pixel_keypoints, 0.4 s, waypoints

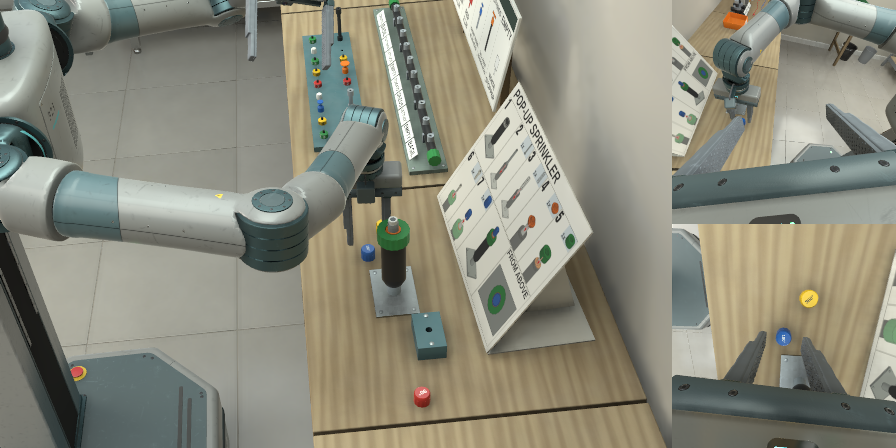R 60 24 1758, 5 73 68, 100 -3 -4, 54. L -84 -302 1681, 0 98 -21, -95 -6 -31, 128. Camera 1258, -5 -74 -67

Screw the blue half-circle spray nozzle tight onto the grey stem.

R529450502511522502550521502 L454160500
